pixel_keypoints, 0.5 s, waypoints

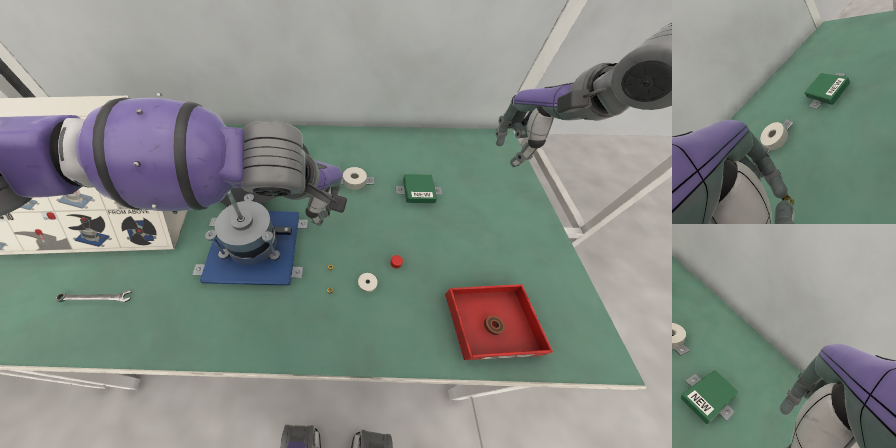R 304 -132 499, 0 57 82, -15 -81 57, 22, tips 15 21 124, 15 73 126, 7 43 74, -10 40 66. L -20 -19 529, -2 62 78, -40 71 -58, 0, tips 18 -35 106, 19 -55 108, 6 -44 68, -10 -41 61. Base. Head 4 55. Camera 537, 0 -57 -82

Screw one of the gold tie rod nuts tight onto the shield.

R713287501t500500500i500499500m500501499r500500500 L453379515465466510462452517t500498498i500502499m500500501r500500500 B500500500
